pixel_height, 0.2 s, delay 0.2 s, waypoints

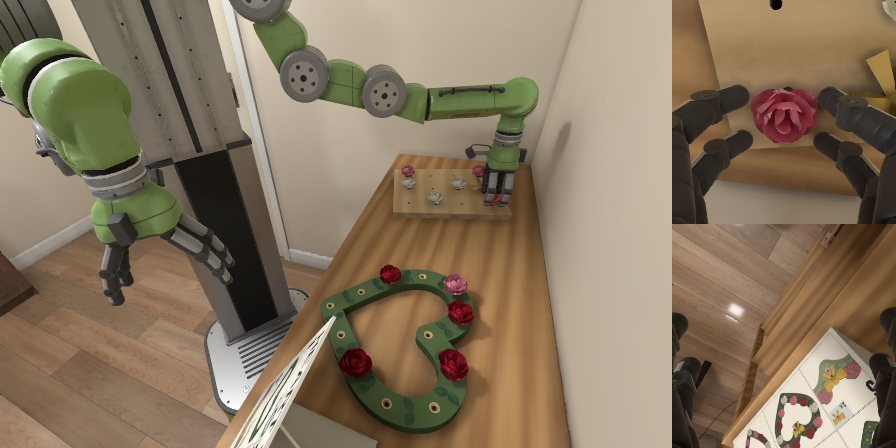R -260 303 315, 0 100 0, 98 0 18, 126, tips 18 -74 147, 18 74 147, -18 74 147, -18 -74 147. L 391 465 726, -1 100 0, 27 0 96, 46, tips 19 31 146, 18 -32 146, -18 -31 147, -18 31 147. Base. Camera 512, -5 58 81, 100 8 0

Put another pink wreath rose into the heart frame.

R173277209 L492195047500500500486t500493500i500507500m500507500r500493500 B500501500
